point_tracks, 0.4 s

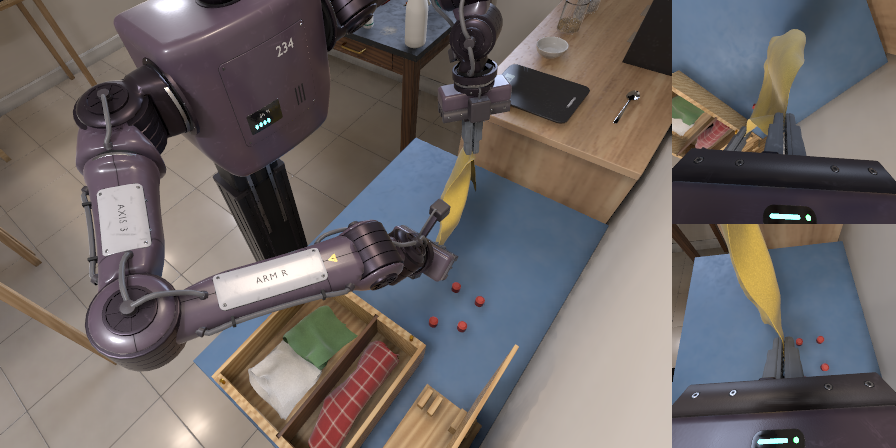R 195 48 783, 52 0 86, 75 48 -45, 2. L 252 -145 759, 19 71 68, 98 -16 -11, 2. Base. Camera 901, -10 -59 -80
0: (414.7, 252.2, 0.680)
1: (431.6, 245.2, 0.788)
2: (441.3, 251.0, 0.778)
10: (472.8, 84.9, 0.677)
11: (476.4, 144.2, 0.757)
12: (464.3, 146.3, 0.760)
base: (0.000, 0.000, 0.000)

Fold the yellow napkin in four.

0: (415.7, 239.9, 0.661)
1: (426.4, 245.8, 0.772)
2: (435.5, 251.2, 0.763)
10: (478.4, 95.0, 0.686)
11: (479.0, 152.2, 0.769)
12: (466.0, 152.4, 0.775)
